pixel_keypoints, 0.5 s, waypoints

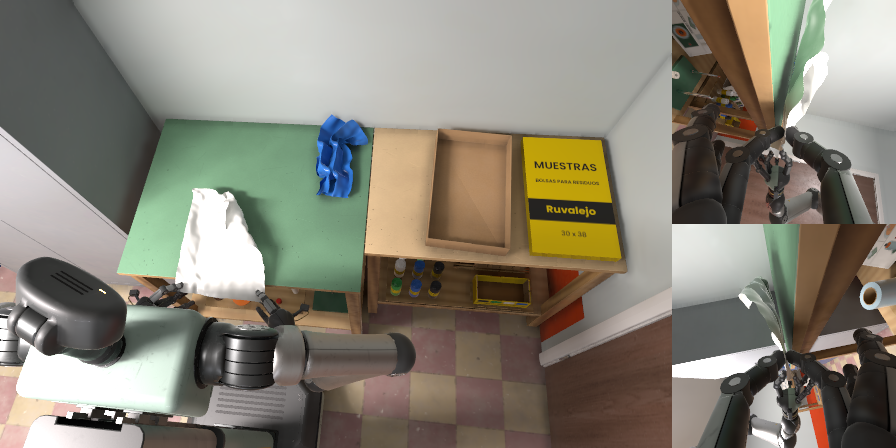R -230 219 1388, -62 -64 45, 5 54 84, 0, tips 0 -6 146, 23 83 143, 0 9 148, -23 78 145. L -487 200 1414, 77 -55 32, -5 -55 -83, 0, tips 0 9 146, 23 -78 145, 0 -7 148, -23 -79 145. Base. Camera 2150, -6 -43 -90

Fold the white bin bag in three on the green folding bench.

R444650494420605493423611498t500511495i500494503m500484493r500500500 L306632494339593493342600498t500489495i500500500m500519491r500500500 B500500500
